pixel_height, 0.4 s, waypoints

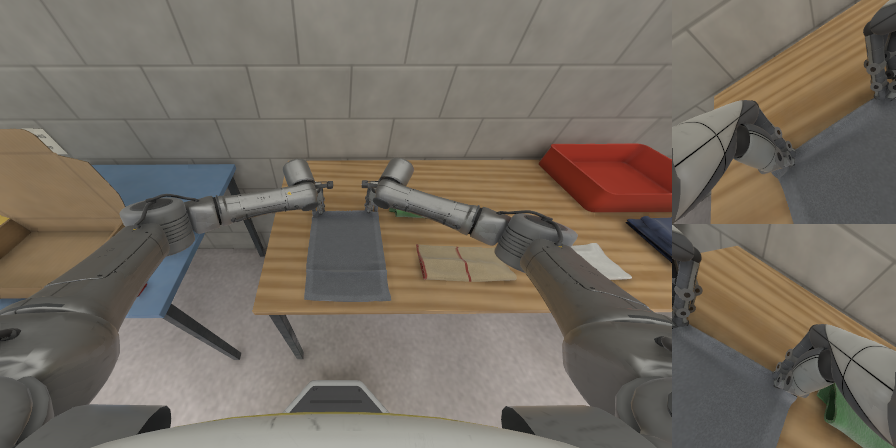R 126 603 605, -13 98 -15, -5 14 99, 0, tips 18 45 134, 25 51 135, 6 57 137, -11 52 132. L -58 604 603, 13 98 -15, -6 -14 -99, 0, tips 17 -41 136, 25 -48 133, 7 -57 137, -11 -52 132. Base. Head 0 49. Camera 644, 0 75 66, 100 0 0

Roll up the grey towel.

R369204064505501500500t505535481i495481490m500487493r500500500 L319205063505500500500t503478492i498505498m499508497r500500500 B500500500
